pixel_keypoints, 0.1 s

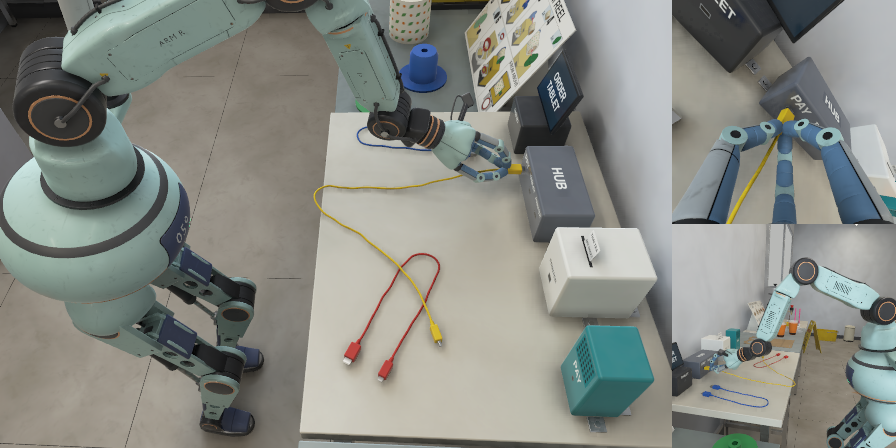R 325 -114 1047, 90 35 25, 5 49 -87, 2, tips 0 -10 146, 6 3 145, -8 6 146. Base. Camera 812, -5 -63 -78

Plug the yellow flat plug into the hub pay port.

R616375499666408496669413501t500504498i498499498m505496497 B500500500
